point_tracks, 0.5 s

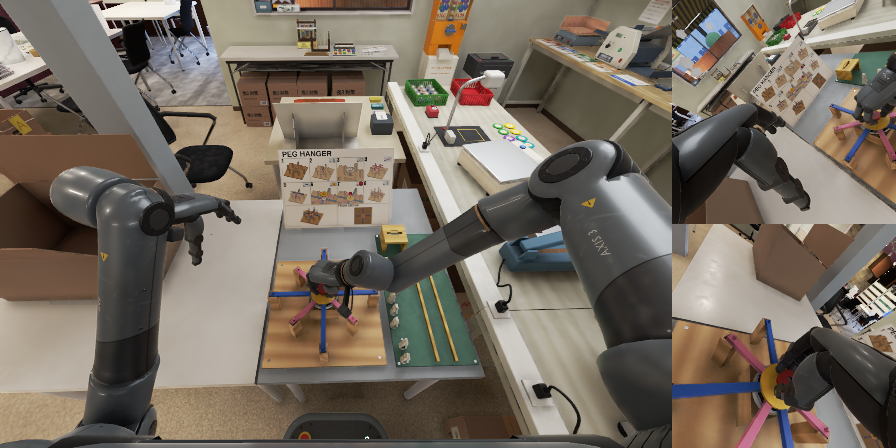R -39 185 690, -5 64 76, -85 -43 31, 18, tips 13 29 122, 25 59 123, 6 69 125, -14 43 56. L -254 28 531, -1 67 74, -33 70 -63, 96, tips 17 13 122, 29 -106 123, 6 -107 125, -18 -107 121. Base. Head 0 49. Camera 759, 0 -66 -75
0: (321.3, 268.3, 0.598)
1: (326.6, 294.0, 0.684)
2: (315.2, 286.9, 0.696)
3: (0.013, 0.029, 0.122)
4: (0.025, 0.059, 0.123)
5: (0.006, 0.069, 0.125)
6: (-0.014, 0.043, 0.056)
10: (190.8, 192.9, 0.442)
11: (195.8, 257.6, 0.495)
12: (231.0, 217.3, 0.568)
13: (0.017, 0.013, 0.122)
14: (0.029, -0.106, 0.123)
15: (0.006, -0.107, 0.125)
16: (-0.018, -0.107, 0.121)
base: (0.000, 0.000, 0.000)
head: (-0.001, 0.848)

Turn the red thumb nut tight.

0: (320.2, 268.2, 0.599)
1: (323.0, 292.4, 0.687)
2: (317.8, 287.6, 0.696)
3: (0.022, 0.067, 0.108)
4: (0.023, 0.042, 0.117)
5: (0.006, 0.044, 0.116)
6: (-0.013, 0.043, 0.056)
10: (190.9, 192.8, 0.443)
11: (196.0, 257.4, 0.495)
12: (231.1, 217.1, 0.569)
base: (0.000, 0.000, 0.001)
